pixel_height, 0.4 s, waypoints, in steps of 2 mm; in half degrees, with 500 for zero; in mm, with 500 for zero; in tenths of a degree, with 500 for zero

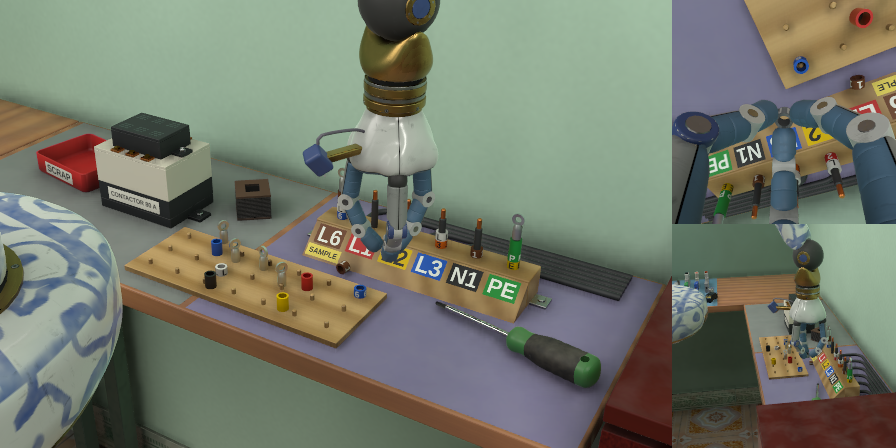R 57 455 790, -1 100 -1, -9 1 100, 11, tips 0 -14 146, 12 7 146, -11 7 146. Base. Camera 1243, 0 48 88, 100 -1 0

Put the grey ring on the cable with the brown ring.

R456203409500535499498t500501499i499499499m501499499 B500500500
